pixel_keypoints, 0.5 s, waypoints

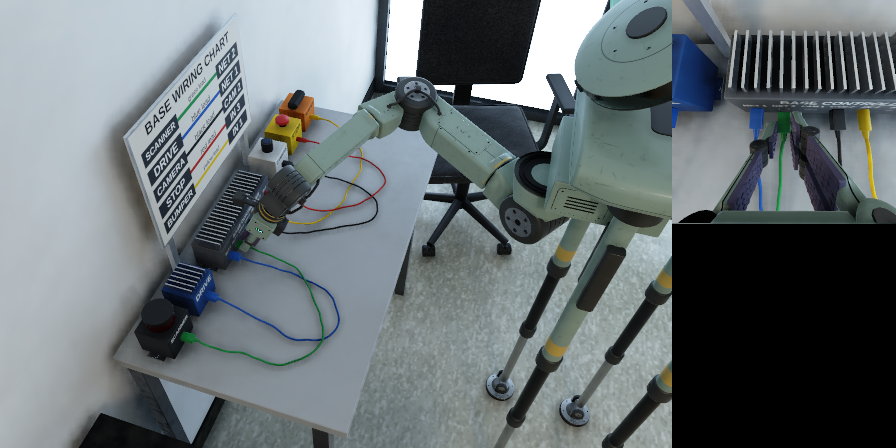R -209 42 1370, -46 48 75, 30 -71 64, 16. Base. Camera 1093, 0 -67 -74

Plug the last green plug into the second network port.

R426487502406528505409519498 B500500500
